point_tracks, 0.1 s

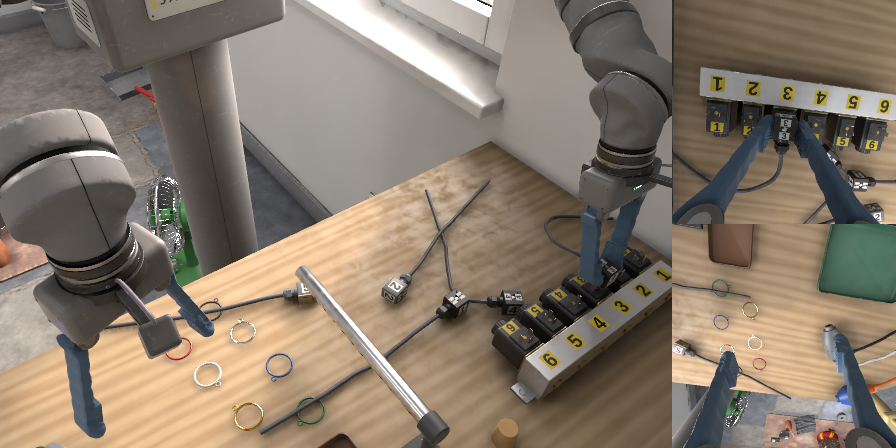R -190 147 549, 0 71 70, -60 56 -57, 124. L 371 59 759, 11 82 56, -84 37 -39, 27. Camera 665, 0 -71 -70
0: (113.7, 294.0, 0.465)
1: (200.7, 320.8, 0.590)
2: (86.2, 422.3, 0.508)
10: (615.7, 192.1, 0.692)
11: (589.2, 272.3, 0.750)
12: (610.9, 258.8, 0.768)

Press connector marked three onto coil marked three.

0: (113.8, 294.0, 0.465)
1: (200.8, 320.8, 0.590)
2: (86.4, 422.3, 0.508)
10: (613.1, 197.5, 0.699)
11: (589.2, 275.2, 0.758)
12: (606.6, 264.4, 0.773)
